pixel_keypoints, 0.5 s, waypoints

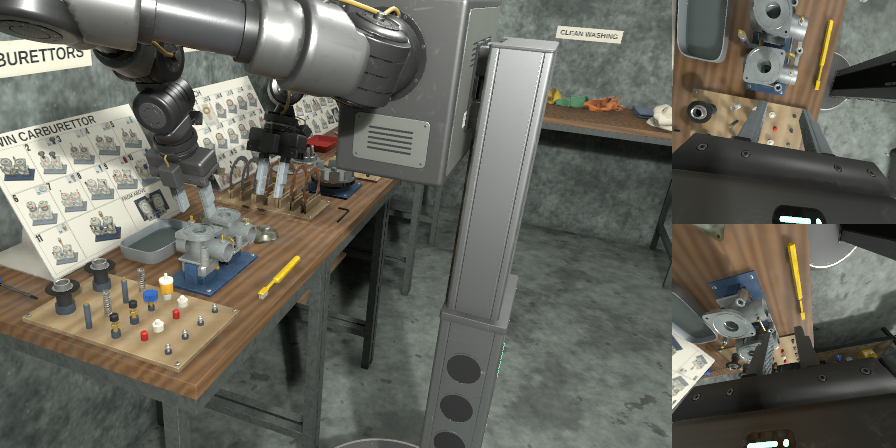R -136 -68 1133, -17 98 11, 93 20 -31, 30. L -249 -31 990, 7 74 67, 92 21 -32, 46. Base. Camera 1428, 6 -92 -40

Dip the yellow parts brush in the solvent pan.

R454460520435541519457548520 L343390500 B500500500
